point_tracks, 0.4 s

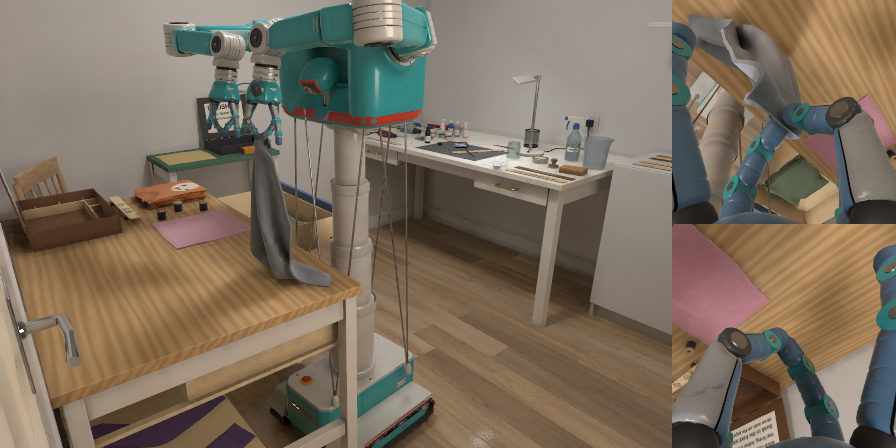R -304 -252 1342, -12 96 25, -74 8 -67, 0, tips 0 -5 122, 76 0 121, 0 1 120, -76 0 122. L -178 -208 1180, -13 96 27, -75 9 -66, 0, tips 0 8 120, 75 0 122, 0 -6 118, -76 0 122. Base. Camera 1383, -2 -94 -35
0: (224.5, 83.0, 1.312)
1: (224.9, 129.3, 1.349)
2: (218.2, 128.9, 1.336)
3: (0.000, -0.005, 0.122)
4: (0.076, 0.000, 0.121)
5: (0.000, 0.001, 0.120)
6: (-0.076, 0.000, 0.122)
10: (263.9, 82.3, 1.148)
11: (255.8, 134.7, 1.173)
12: (263.1, 135.0, 1.187)
13: (0.000, 0.008, 0.120)
14: (0.075, 0.000, 0.122)
15: (0.000, -0.006, 0.118)
16: (-0.076, 0.000, 0.122)
base: (0.000, 0.000, 0.000)

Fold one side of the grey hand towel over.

0: (224.7, 82.9, 1.313)
1: (224.9, 129.2, 1.349)
2: (218.3, 128.8, 1.336)
3: (0.000, 0.017, 0.105)
5: (0.000, -0.026, 0.095)
10: (264.0, 81.9, 1.148)
11: (255.8, 134.3, 1.173)
12: (263.0, 134.6, 1.186)
13: (0.000, -0.009, 0.108)
14: (0.076, 0.000, 0.121)
15: (0.000, 0.017, 0.099)
16: (-0.075, 0.000, 0.122)
